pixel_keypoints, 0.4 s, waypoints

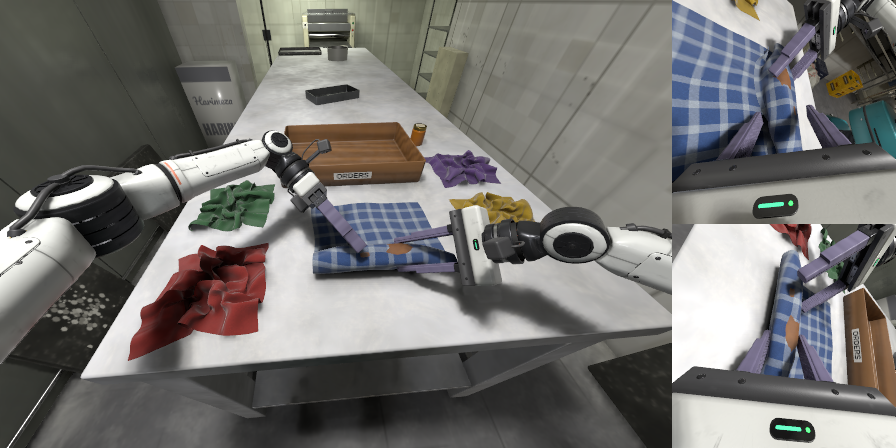R 147 66 489, -65 20 73, -7 -98 21, 50. L 41 39 485, 66 75 5, 5 3 -100, 82. Base. Head 0 45. Camera 431, 0 -71 -71

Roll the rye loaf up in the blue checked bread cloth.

R619512525569563490563523518 L477453428517531478511504486 B500500500 E499500
